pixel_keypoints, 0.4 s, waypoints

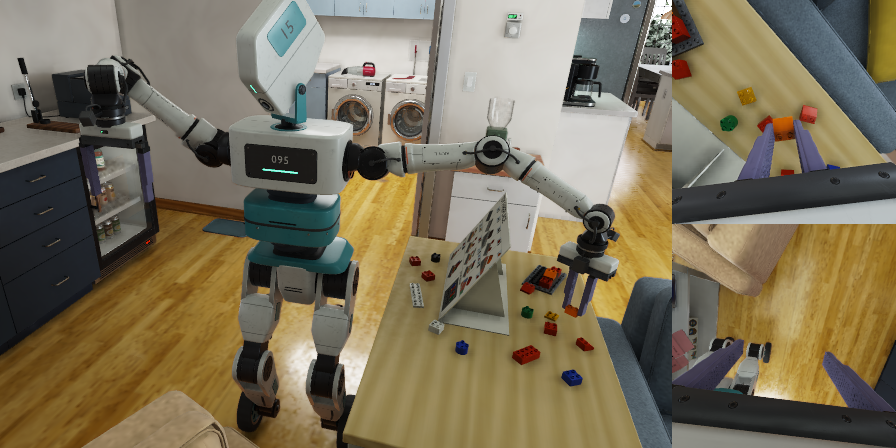R -505 -73 1146, -3 91 42, -97 -12 20, 128. L 634 221 1292, -2 91 42, 63 34 -70, 31. Base. Camera 812, 3 -91 -41

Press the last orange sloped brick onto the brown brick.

R280376503316455502260445502 L746563502739624510731619493 B408500503
